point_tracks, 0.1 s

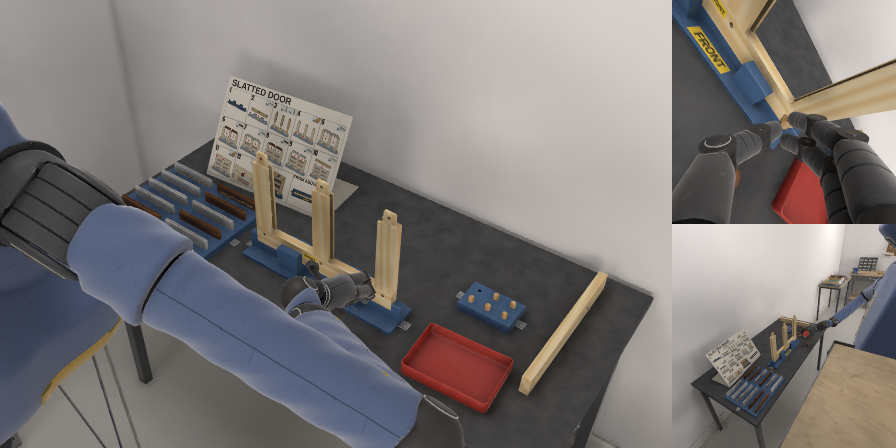R 51 160 1714, 47 7 88, 77 -53 -36, 2, tips 0 -14 176, 15 14 178, -15 6 176. Base. Camera 1331, 0 -77 -64
0: (332.6, 293.9, 1.608)
1: (353.7, 295.8, 1.718)
2: (361.2, 291.1, 1.710)
3: (0.000, -0.014, 0.176)
4: (0.015, 0.014, 0.178)
5: (-0.015, 0.006, 0.176)
base: (0.000, 0.000, 0.000)

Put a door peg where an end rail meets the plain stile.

0: (311.8, 286.8, 1.634)
1: (335.7, 284.1, 1.743)
2: (342.8, 281.5, 1.733)
3: (0.000, -0.010, 0.175)
4: (0.015, 0.009, 0.176)
5: (-0.015, 0.007, 0.176)
base: (0.000, 0.000, 0.001)
